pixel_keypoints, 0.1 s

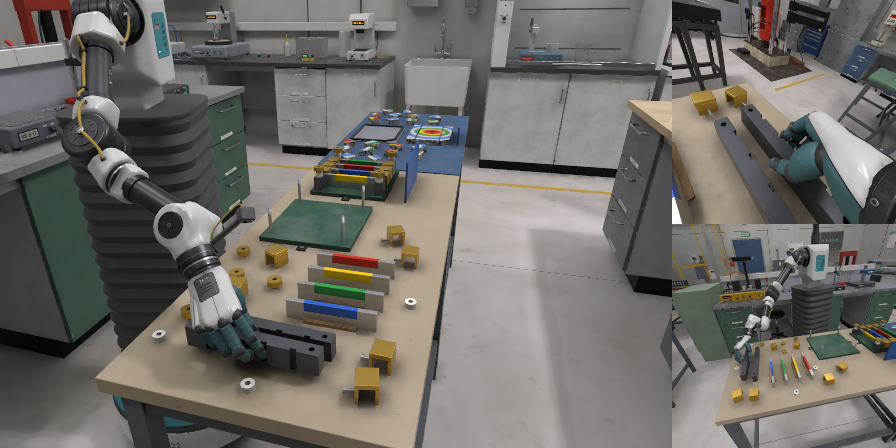R -131 191 751, 43 81 40, 22 34 -92, 19, tips 20 32 125, 23 70 128, 4 62 121, -11 52 114, -21 42 101. Base. Camera 1381, -1 -90 -43

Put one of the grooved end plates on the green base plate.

R374559476414643468415655487t491533485i499488498m501491496r500491495l500496497 B500500500
